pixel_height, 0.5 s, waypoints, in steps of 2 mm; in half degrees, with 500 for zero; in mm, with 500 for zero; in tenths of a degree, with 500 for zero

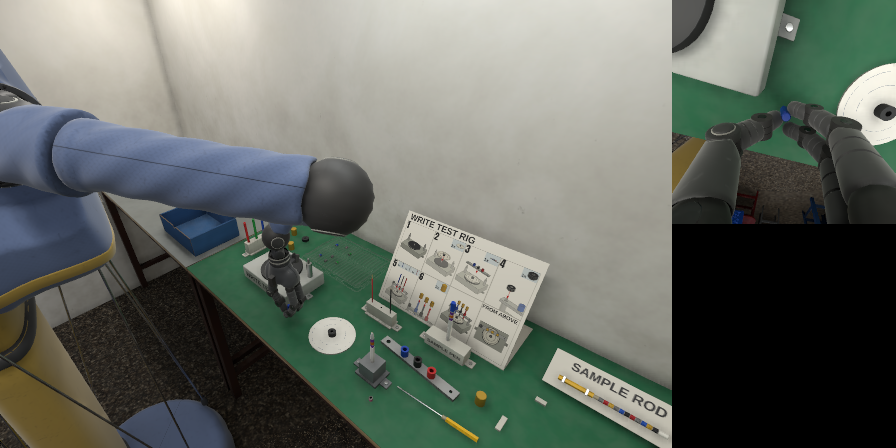R -194 806 839, -1 100 0, 85 0 -53, 1, tips 0 -13 176, 15 14 179, -15 9 177. Base. Camera 1653, -3 52 85, 100 5 0

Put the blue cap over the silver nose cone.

R292290466499542500499t500503499i500496498m500500500 B500500500
